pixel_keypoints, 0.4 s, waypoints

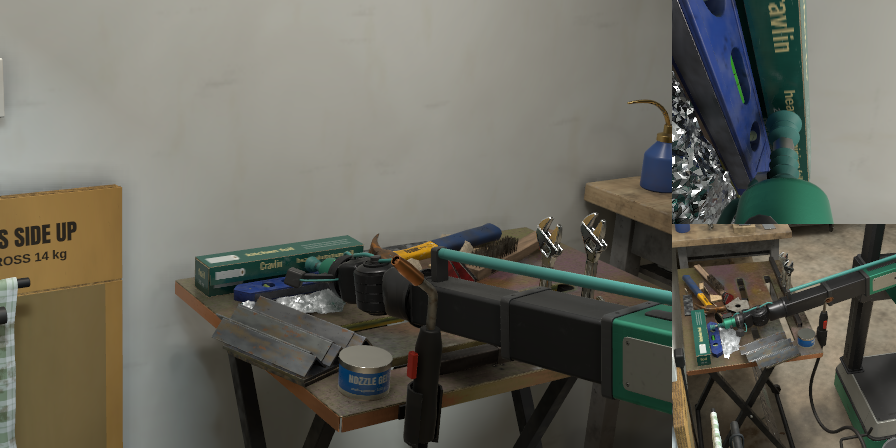R -39 64 1778, -52 -14 84, -13 -96 -24, 0. Camera 648, 6 -95 -31

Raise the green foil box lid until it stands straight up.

R511578505473565505471547505
